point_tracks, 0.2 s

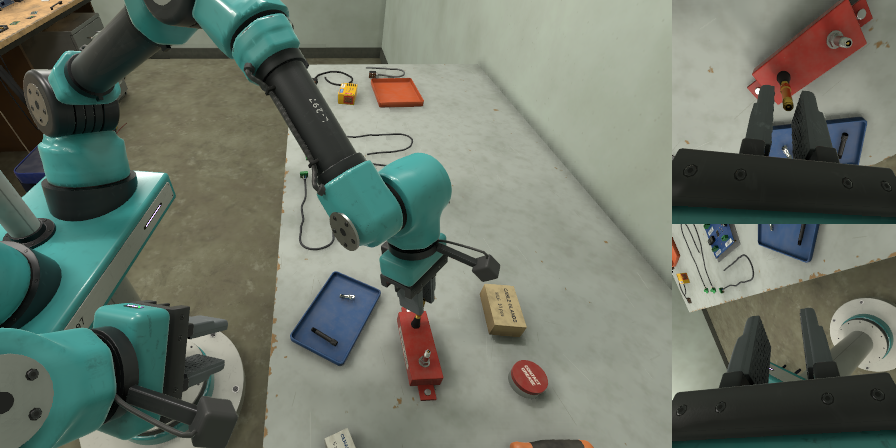R -136 124 377, 39 9 92, -6 100 -7, 30. L 125 114 567, 17 82 54, -69 49 -53, 19. Camera 565, 2 -72 -70
0: (84.7, 377.7, 0.267)
1: (205.3, 318.8, 0.379)
2: (201.0, 367.8, 0.376)
10: (411.4, 234.2, 0.502)
11: (408.4, 304.4, 0.556)
12: (423.0, 289.1, 0.577)

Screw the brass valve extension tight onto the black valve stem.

0: (84.4, 377.8, 0.267)
1: (205.2, 318.9, 0.379)
2: (200.9, 367.9, 0.375)
10: (406.9, 240.5, 0.493)
11: (411.1, 308.5, 0.551)
12: (418.5, 289.2, 0.577)
